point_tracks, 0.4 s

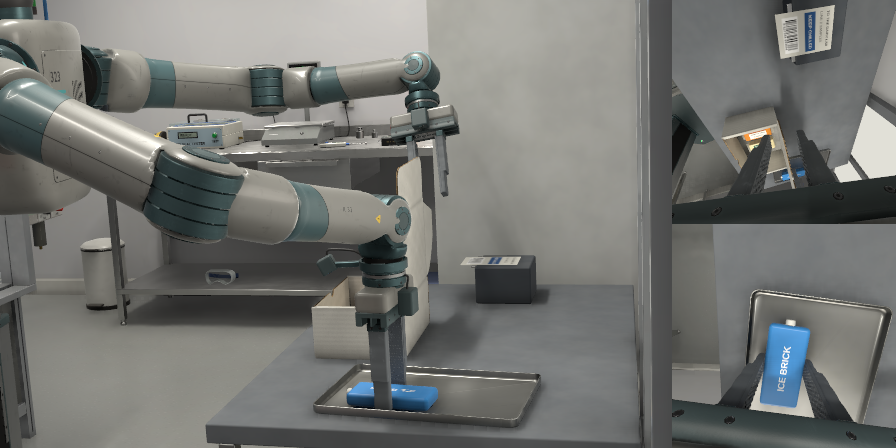R 80 248 1496, 6 98 17, 37 -18 91, 57. L 184 -63 1983, 6 94 -34, 94 -17 -30, 40. Base. Camera 1366, -6 -98 -17
0: (385.3, 313.0, 1.476)
1: (381.2, 401.5, 1.460)
2: (398.3, 384.0, 1.531)
10: (424.5, 134.0, 2.024)
11: (445.0, 187.5, 1.974)
12: (415.1, 193.0, 1.992)
base: (0.000, 0.000, 0.000)

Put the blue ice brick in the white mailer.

0: (379.6, 275.8, 1.473)
1: (377.7, 363.5, 1.460)
2: (390.3, 348.8, 1.526)
10: (424.5, 134.0, 2.024)
11: (445.0, 187.5, 1.975)
12: (415.0, 193.0, 1.992)
